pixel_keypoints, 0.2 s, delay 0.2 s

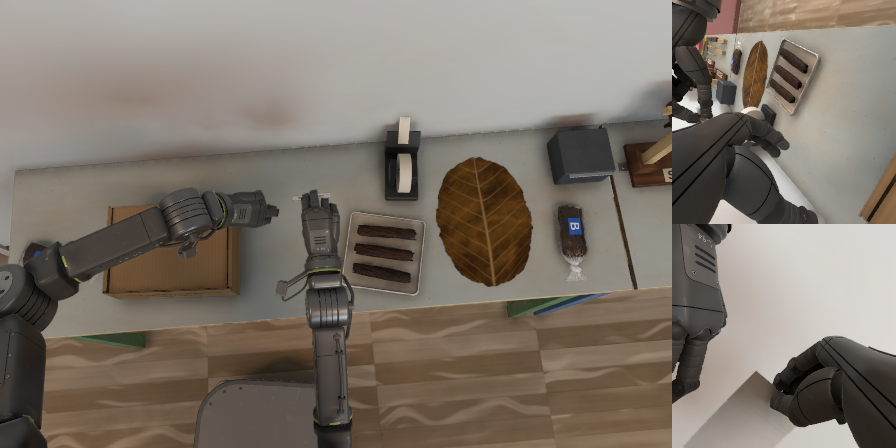R -45 -44 1044, -6 -63 77, -6 -77 -64, 0, tips 13 38 103, 20 44 105, 6 44 106, -9 36 47, -18 35 43. L -167 -31 1098, -11 -25 96, -97 -17 -16, 63, tips 13 -1 105, 20 -77 106, 6 -77 106, -8 -33 55, -18 -32 50. Base. Camera 1231, -1 -26 -96

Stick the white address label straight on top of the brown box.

R477527500t506525486i495480488m497478483r500499500l500500500 L410498500390468500436480501t500500500i500500500m500500500r500500500l500500500 B476620488
